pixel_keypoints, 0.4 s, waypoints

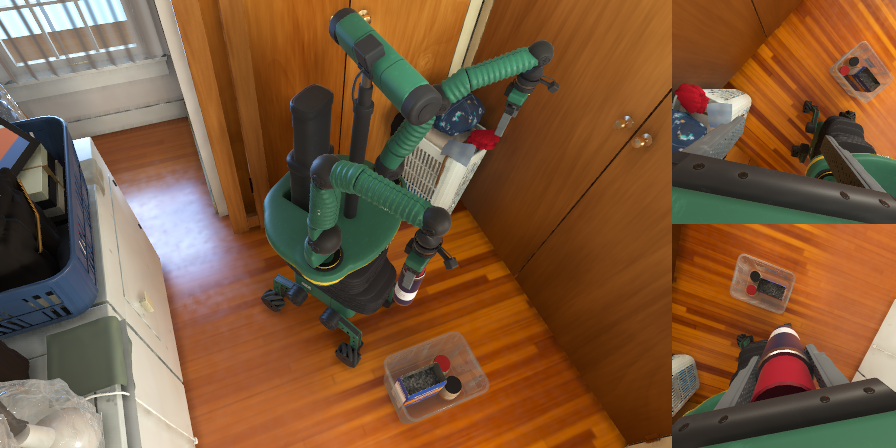R 220 143 1221, -5 57 82, -58 65 -48, 63. L 576 -344 1462, -5 57 82, -58 65 -48, 110. Base. Camera 2078, 5 -57 -82

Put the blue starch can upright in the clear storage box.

R582552526579570522567596527 L677318522656375521671344520 B500500500
